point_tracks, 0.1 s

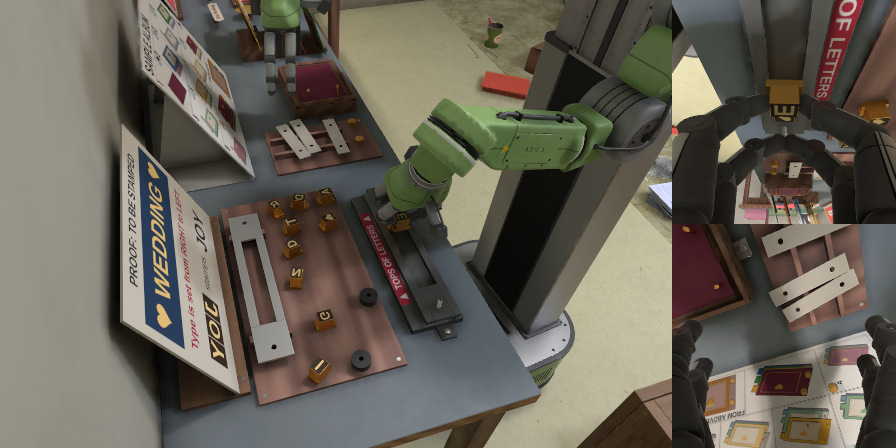R -98 -302 955, -1 69 73, -2 73 -69, 126, tips 18 -74 147, 18 74 147, -18 74 147, -18 -74 147. L 105 -26 821, -13 30 94, -96 19 -20, 17, tips 19 16 147, 18 -17 146, -18 -5 143, -18 7 143. Base. Camera 633, 1 -69 -72
0: (279.7, 3.8, 0.868)
1: (287.6, 48.3, 1.005)
2: (280.5, 86.8, 0.904)
3: (0.018, -0.074, 0.147)
4: (0.018, 0.074, 0.147)
5: (-0.018, 0.074, 0.147)
6: (-0.018, -0.074, 0.147)
10: (419.6, 179.4, 0.708)
11: (387.8, 209.1, 0.818)
12: (408.5, 205.0, 0.825)
13: (0.019, 0.016, 0.147)
14: (0.018, -0.017, 0.146)
15: (-0.018, -0.005, 0.143)
16: (-0.018, 0.007, 0.143)
base: (0.000, 0.000, 0.000)

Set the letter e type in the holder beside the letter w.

0: (279.4, 4.0, 0.868)
1: (287.4, 48.4, 1.005)
2: (280.2, 87.0, 0.905)
10: (417.3, 184.2, 0.717)
11: (390.5, 212.1, 0.828)
12: (402.4, 209.8, 0.832)
13: (0.019, 0.003, 0.141)
14: (0.018, 0.002, 0.138)
15: (-0.018, 0.003, 0.139)
16: (-0.018, -0.001, 0.139)
